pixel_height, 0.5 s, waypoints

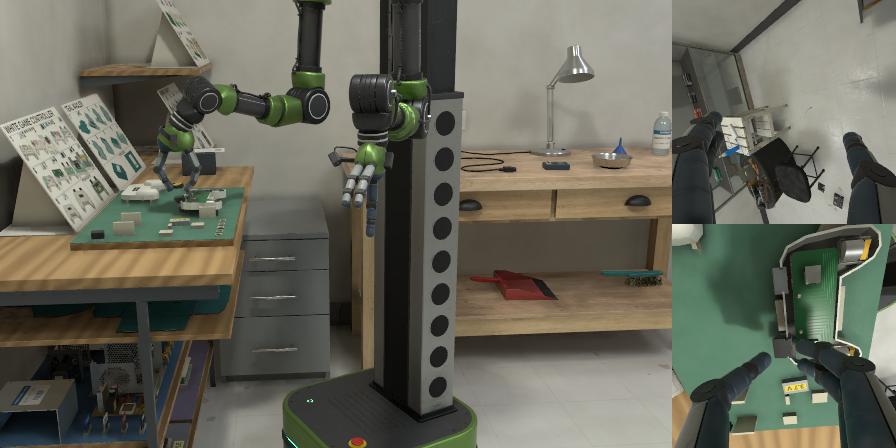R -400 380 1825, 0 100 -3, 100 0 6, 27, tips 0 -23 146, 12 21 146, -12 22 147. L 46 343 1353, -17 81 -56, 25 59 77, 126, tips 0 75 145, 12 -74 147, -12 -74 147. Base. Camera 474, 0 26 97, 100 1 0

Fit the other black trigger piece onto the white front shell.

R178184094500500500499t500500500i500501500m500500501 L361213132500500500500 B508516500
